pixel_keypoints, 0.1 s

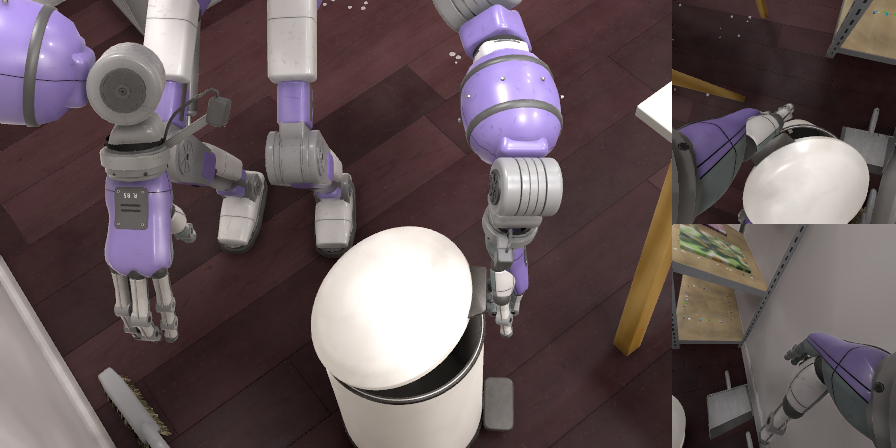R -168 61 938, 13 53 84, -12 85 -52, 96, tips 15 -12 123, 21 106 124, 4 106 125, -13 107 122. L 162 93 1177, -66 40 64, -75 -44 -51, 0, tips 64 -96 80, 23 -81 105, 5 -84 111, -13 -79 106. Camera 1512, -13 -53 -84

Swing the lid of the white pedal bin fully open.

R306493500 L684526470599572464609582465t500500500i500502499m500500500r500500501
